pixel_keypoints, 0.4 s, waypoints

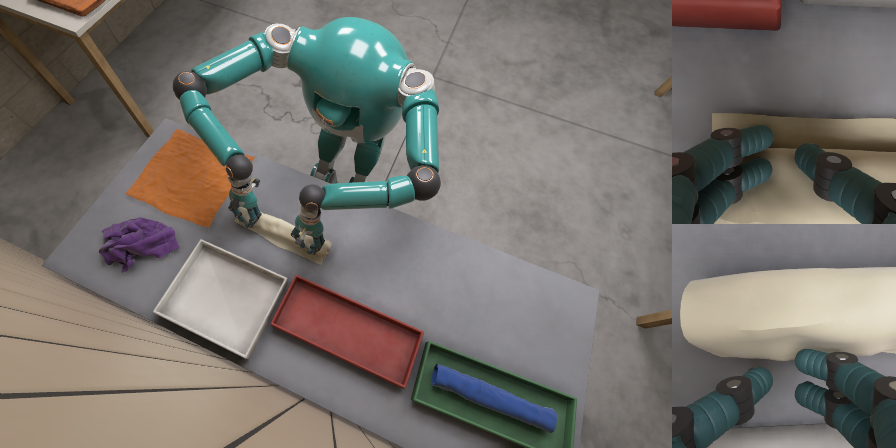R -302 -13 1168, -13 62 77, 91 38 -16, 13, tips 0 -16 146, 12 15 147, -12 14 146. L -95 72 1133, -13 61 78, -91 -39 15, 13, tips 0 16 145, 12 -15 147, -12 -15 147. Base. Camera 1116, 2 -42 -91

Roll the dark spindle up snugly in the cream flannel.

R406459503404491504414498503t500500500i500502501m500500500 L473500503464529504476538503t500500500i500500500m500498500 B500500500
